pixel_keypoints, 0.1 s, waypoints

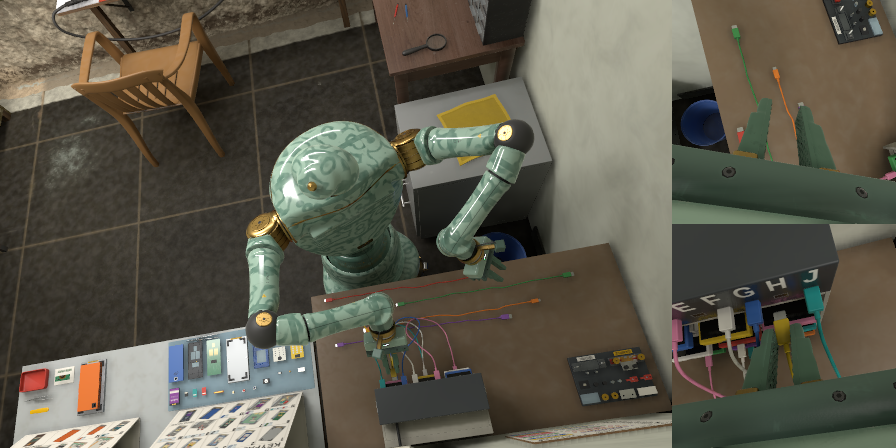R 155 396 1324, 23 87 45, -97 20 12, 14. L 457 136 1345, 73 45 51, -33 89 -31, 25. Base. Camera 1577, -18 -37 -91

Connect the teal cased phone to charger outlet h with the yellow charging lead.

R546670497557719498550720496 L636545500659582500663560500 B500500500
